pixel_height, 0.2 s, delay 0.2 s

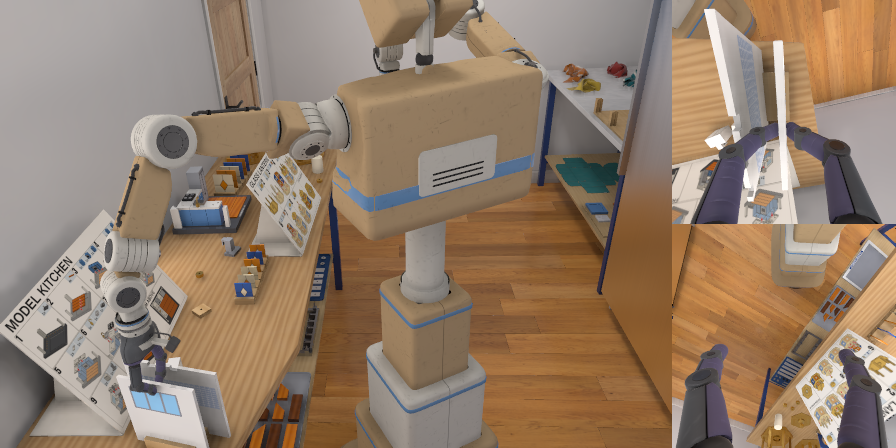R 127 560 1567, 0 100 0, -91 0 -41, 126, tips 0 -74 146, 0 74 147. L -412 775 779, 0 100 0, -28 0 -96, 1, tips 0 8 145, 0 -10 146. Base. Camera 959, -3 49 87, 100 7 0

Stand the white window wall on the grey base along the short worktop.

R390128398500500500500i500500500 L151379198500500500499t500475485i500536476 B500500500
